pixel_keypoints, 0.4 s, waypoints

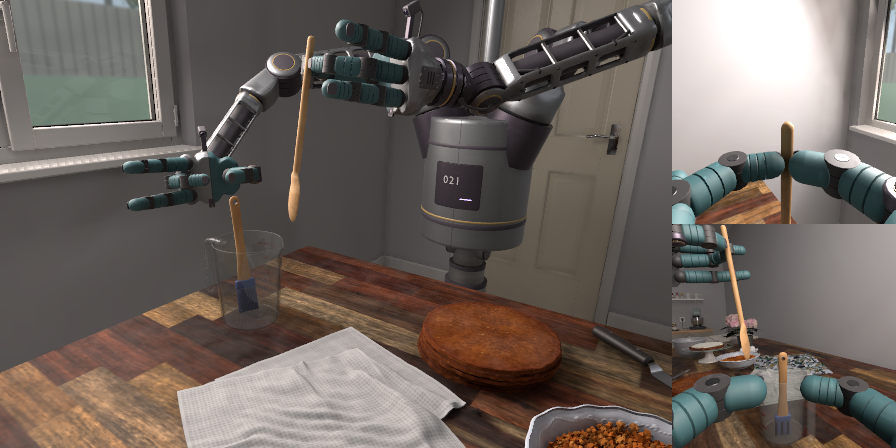R -243 -94 951, 38 10 -92, -92 13 -36, 32, tips 0 -31 208, 37 164 207, 0 28 211, -37 164 207. L -43 -252 722, -91 1 -42, -40 -28 87, 3, tips 0 20 208, 37 -138 227, 0 -12 211, -37 -124 232. Camera 1251, 1 -96 -29

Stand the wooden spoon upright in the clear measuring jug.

R375430500396429502368433499t500500500i500500500m500500500r500500500 L516285498448265489452264495t500494497i500496498m500510494r500500500
